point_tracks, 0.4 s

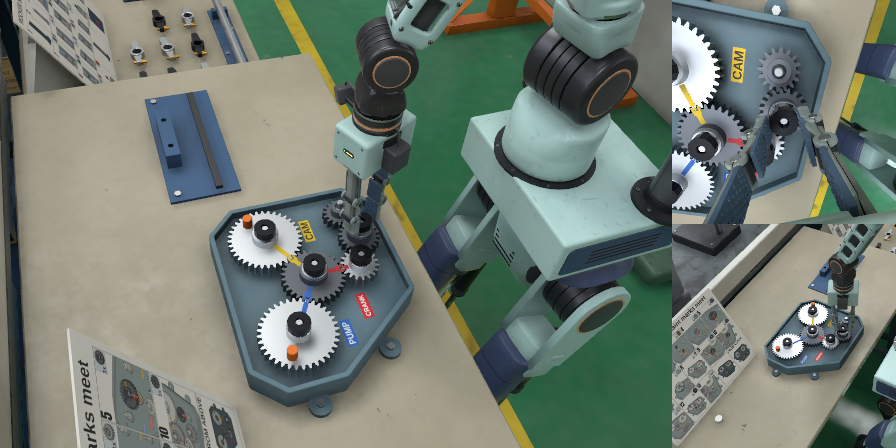R 39 -16 980, -7 65 76, 71 -50 49, 33. Base. Camera 828, 7 -65 -75
0: (370.4, 153.8, 0.889)
1: (349.1, 221.4, 0.967)
2: (373.7, 203.8, 0.993)
base: (0.000, 0.000, 0.000)

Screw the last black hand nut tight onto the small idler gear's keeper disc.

0: (370.6, 153.8, 0.889)
1: (352.6, 218.9, 0.970)
2: (370.3, 206.2, 0.989)
